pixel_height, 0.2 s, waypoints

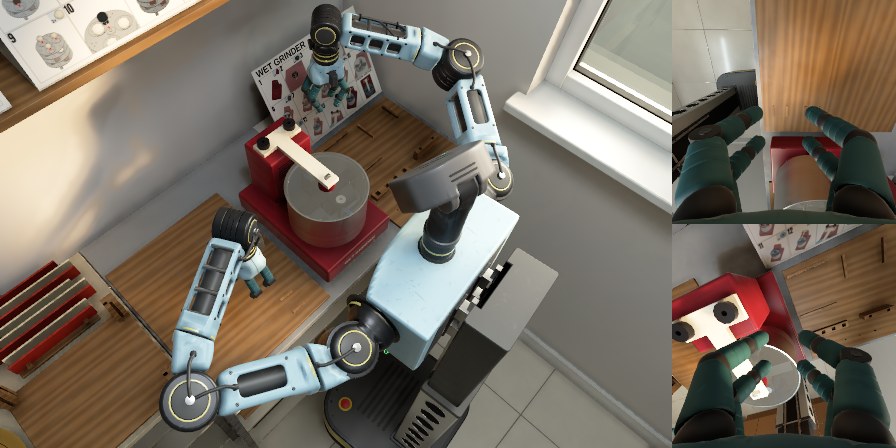R -18 963 953, -2 100 0, 91 1 42, 29, tips 18 -23 131, 19 23 131, -19 22 131, -19 -23 131. L -177 1042 494, 0 100 0, -72 0 70, 43, tips 19 30 131, 19 -29 131, -19 -29 131, -19 29 131. Base. Camera 1311, 1 85 52, 100 -1 0

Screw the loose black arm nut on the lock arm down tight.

R353097346499500499499t501500500i500500500m500500500r500500500 L250278269500500500499t500501500i500500500m500500500r500500500 B500500500
